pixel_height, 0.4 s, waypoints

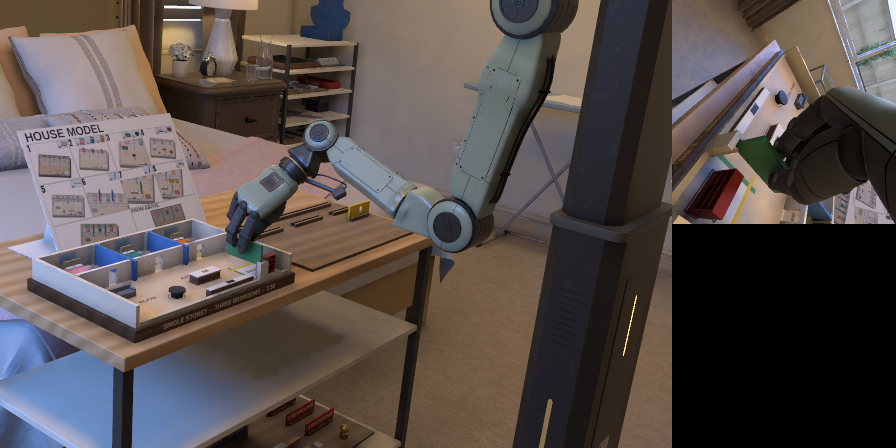R -135 565 1615, -37 90 22, -58 -4 -81, 1, tips 20 47 149, 31 67 150, 9 67 150, -13 51 67. Base. Camera 658, 3 30 95, 100 -10 0

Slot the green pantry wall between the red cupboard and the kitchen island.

R242246082500500500499t502517494i498492497m499492496r500500500 B500500500
